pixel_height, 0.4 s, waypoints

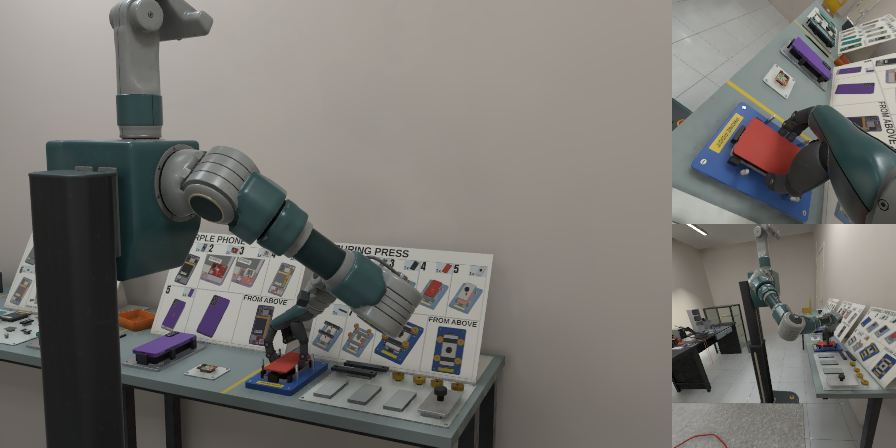R -110 520 1464, 0 100 0, -91 0 42, 53, tips 15 12 125, 24 80 125, 6 80 125, -10 43 56, -22 41 51. Base. Camera 561, 0 14 99, 100 0 0

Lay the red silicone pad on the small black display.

R287360037500500500485t501514499i499493500m500493499r500500500l500500500 B500500500
